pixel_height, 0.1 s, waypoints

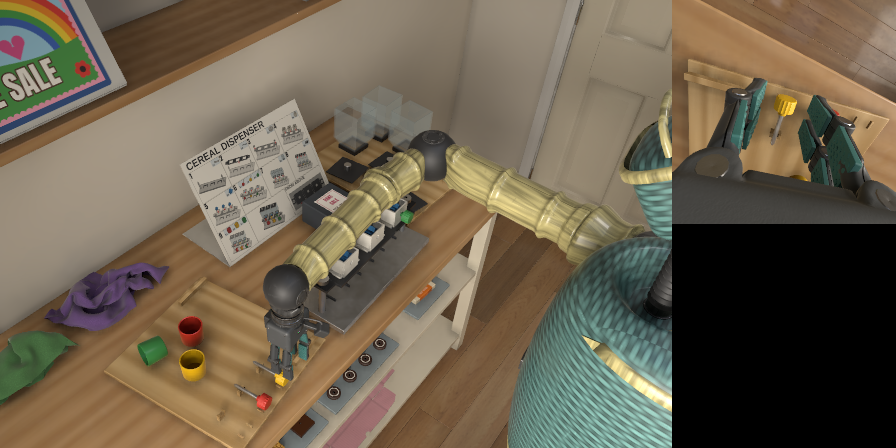R -62 1130 807, 2 100 0, -50 1 -86, 48. Base. Camera 1229, 2 67 74, 100 -3 0

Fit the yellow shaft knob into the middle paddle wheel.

R287362093500501501500 B500500500
